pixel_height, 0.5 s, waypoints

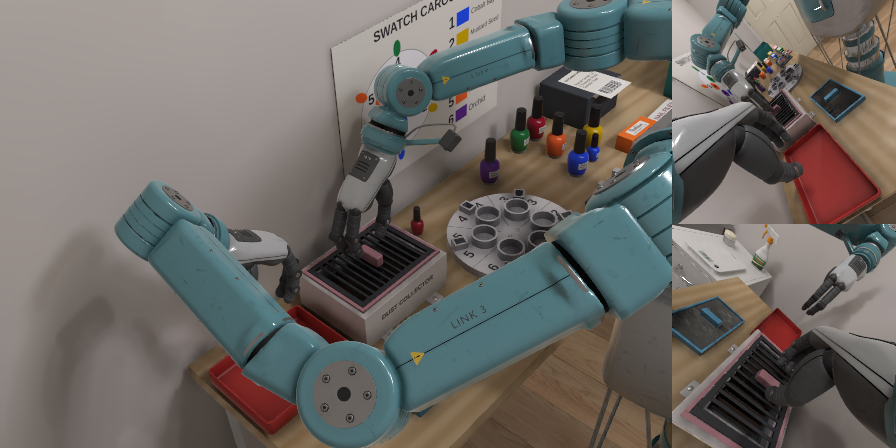R -19 696 811, 0 100 0, -71 0 -70, 35, tips 15 22 124, 21 72 125, 4 72 125. L -147 659 655, 0 100 0, -71 0 -70, 37, tips 15 -21 124, 21 -73 126, 4 -73 125. Camera 808, -6 63 77, 100 9 0

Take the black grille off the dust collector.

R370253083500500500484t500507500i500490500m500491500 L269303149500500500501t500500500i500500500m500500500
